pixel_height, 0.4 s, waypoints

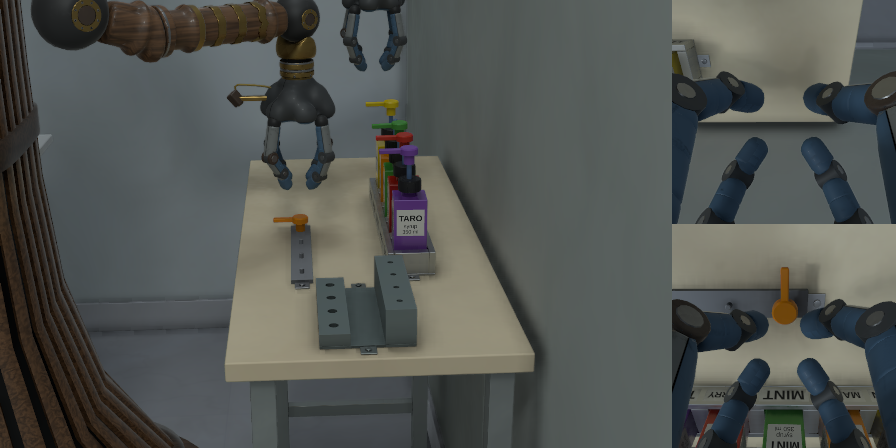R -74 544 1776, -1 100 -1, 68 1 73, 42, tips 0 -31 179, 31 0 179, 0 31 179, -31 0 179. L 72 409 2151, -1 100 0, -73 0 68, 50, tips 0 35 178, 35 0 178, 0 -35 178, -35 1 178. Base. Camera 656, 0 34 94, 100 1 0

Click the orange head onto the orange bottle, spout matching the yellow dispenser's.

R299214039501499499501t500500500i500500500m500500500r500500500 L372059247500500500501t500500500i501500500m500500500r500500500 B500500500
